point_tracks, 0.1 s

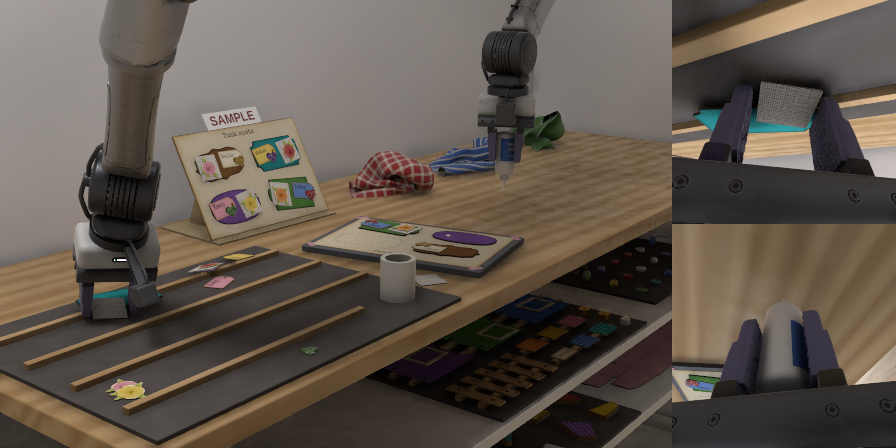R 293 -122 1713, 0 97 26, 98 6 -21, 31. L -282 94 1233, -23 79 57, -93 0 -37, 48. Base. Camera 441, 0 -97 -26
0: (507.2, 83.3, 1.682)
1: (489.3, 152.1, 1.719)
2: (519.2, 153.3, 1.708)
10: (119.1, 222.2, 1.165)
11: (81.0, 299.1, 1.220)
12: (136.7, 297.8, 1.245)
base: (0.000, 0.000, 0.000)

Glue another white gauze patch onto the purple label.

0: (507.1, 83.1, 1.682)
1: (490.1, 151.9, 1.718)
2: (518.1, 153.0, 1.708)
10: (118.5, 223.0, 1.165)
11: (81.6, 299.8, 1.221)
12: (134.7, 298.6, 1.245)
